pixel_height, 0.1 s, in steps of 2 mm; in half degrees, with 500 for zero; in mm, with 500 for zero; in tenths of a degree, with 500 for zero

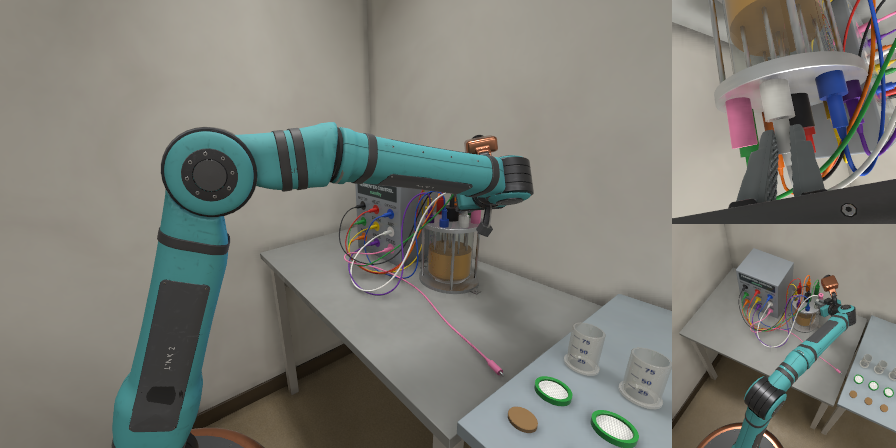R 338 245 805, 1 50 87, -100 1 1, 12. Base. Camera 1251, -2 31 95, 100 7 0

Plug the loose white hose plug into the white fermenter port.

R465212497496493500488 B500500500
